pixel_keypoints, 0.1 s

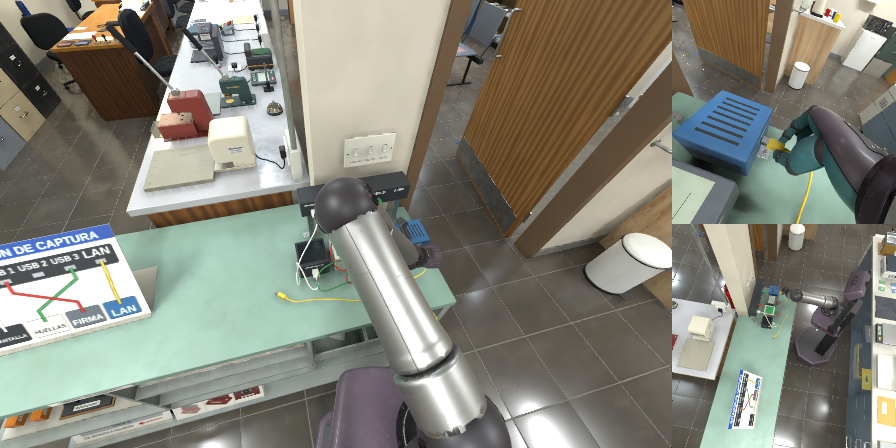R 287 108 928, -3 29 95, 98 -20 10, 2, tips 16 35 124, 16 59 125, 6 45 62, -10 43 56, -22 42 51. Base. Camera 1685, 0 -64 -77

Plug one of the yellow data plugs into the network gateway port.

R594534503580545503583544502t503521491i503478490m500500500r500500499l500500499 B500500500
